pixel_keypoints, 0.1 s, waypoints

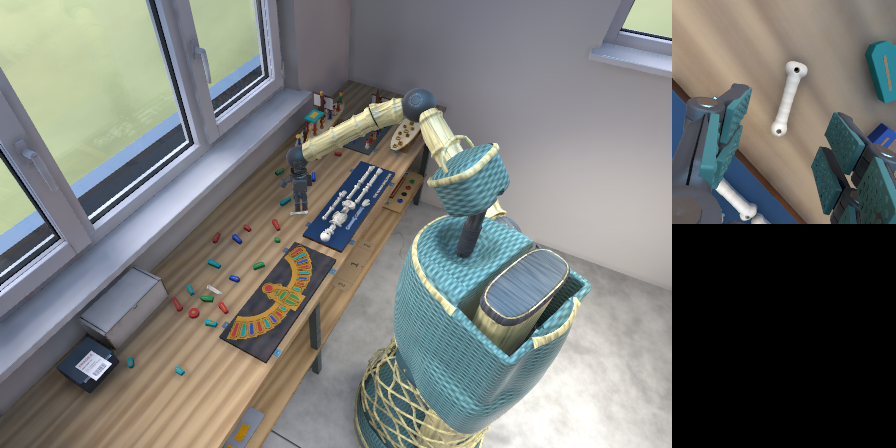R -148 -93 1834, -2 68 73, -16 -72 67, 60. Base. Camera 1348, 1 -68 -73

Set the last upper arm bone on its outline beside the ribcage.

R462435503465477503463458502 B500500501
